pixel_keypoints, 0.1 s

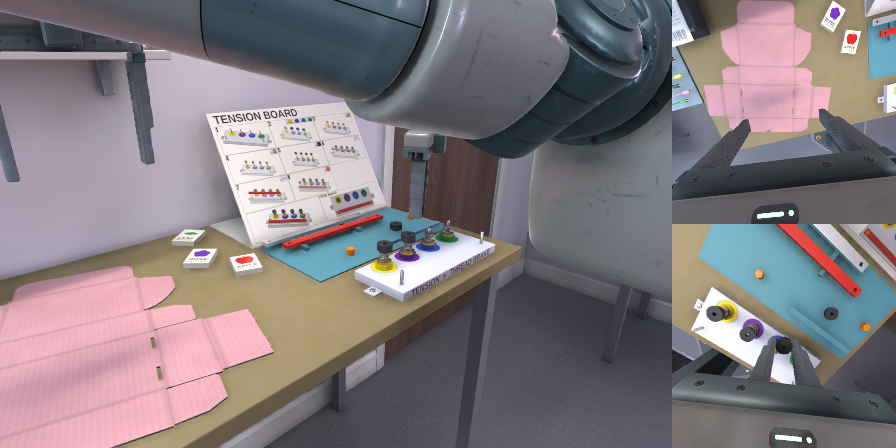R 168 -30 905, 0 93 36, 34 -33 88, 28. L -293 -73 508, 0 94 35, 80 -21 56, 128. Base. Camera 380, 0 -94 -35

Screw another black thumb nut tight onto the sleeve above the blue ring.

R596401484593490497589486471 L227240500315394500172419500 B500500500
